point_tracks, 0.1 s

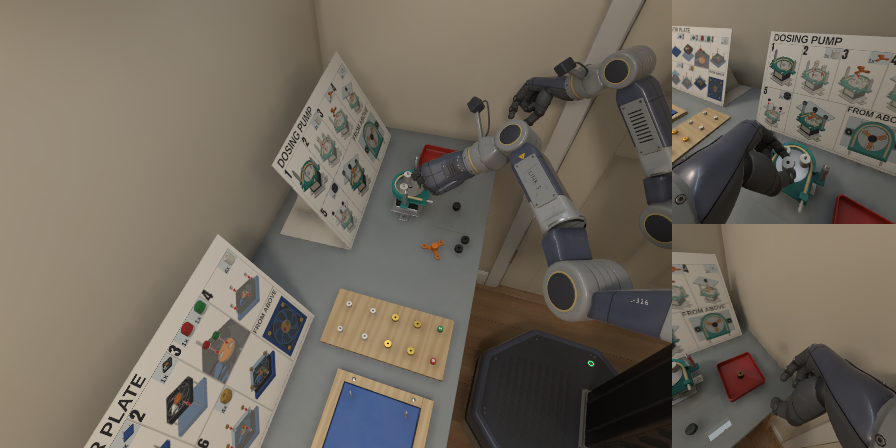R 425 -245 932, -33 63 71, -21 -78 59, 15, tips 15 26 124, 15 68 126, 6 43 74, -10 40 66, -21 39 60. L 207 -117 946, -16 5 99, 91 -38 17, 5, tips 16 -33 124, 16 -62 125, 7 -45 63, -10 -43 56, -22 -42 51. Base. Camera 1635, -9 -59 -81
0: (552.9, 72.7, 0.847)
1: (519.9, 123.1, 0.922)
2: (512.8, 113.9, 0.942)
3: (0.015, 0.026, 0.124)
4: (0.015, 0.068, 0.126)
5: (0.006, 0.043, 0.074)
6: (-0.010, 0.040, 0.066)
7: (-0.021, 0.039, 0.060)
10: (443.6, 163.9, 0.827)
11: (426.7, 172.1, 0.948)
12: (417.5, 175.9, 0.944)
13: (0.016, -0.033, 0.124)
14: (0.016, -0.062, 0.125)
15: (0.007, -0.045, 0.063)
16: (-0.010, -0.043, 0.056)
17: (-0.022, -0.042, 0.051)
base: (0.000, 0.000, 0.000)

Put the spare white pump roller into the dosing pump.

0: (552.9, 72.7, 0.847)
1: (519.9, 123.0, 0.922)
2: (512.8, 113.9, 0.942)
3: (0.015, 0.025, 0.124)
4: (0.015, 0.067, 0.126)
10: (443.3, 166.1, 0.832)
11: (425.6, 174.5, 0.952)
12: (418.2, 177.4, 0.948)
13: (0.017, -0.044, 0.121)
14: (0.017, -0.052, 0.122)
16: (-0.011, -0.043, 0.056)
17: (-0.021, -0.041, 0.052)
